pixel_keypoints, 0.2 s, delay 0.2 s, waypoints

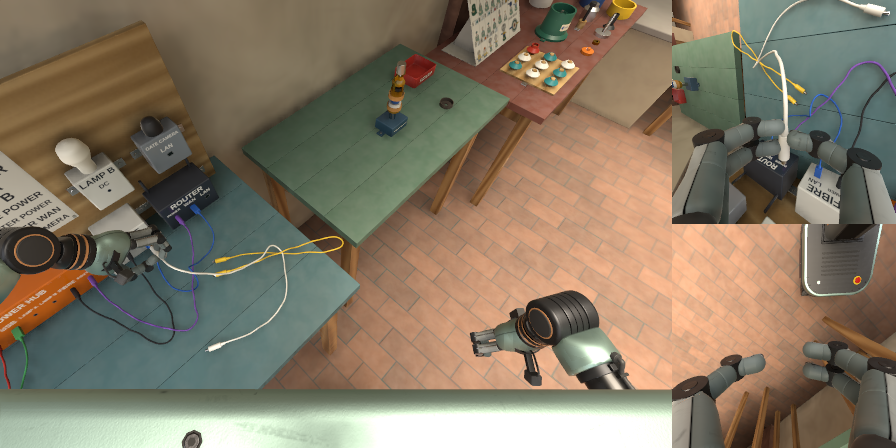R 341 263 704, 0 52 85, -100 0 0, 36, tips 0 -27 130, 12 26 131, -12 26 131. L -366 64 698, 40 11 91, -58 80 16, 3, tips 0 11 128, 12 -7 130, -12 -10 130. Base. Head 0 58. Camera 817, 0 -52 -85

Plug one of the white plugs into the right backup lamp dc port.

R686663500673683500644683500t500499501i500501500m500501500 L268542500325548499328540501t500482488i500514491m500516490 B556548500 E499499
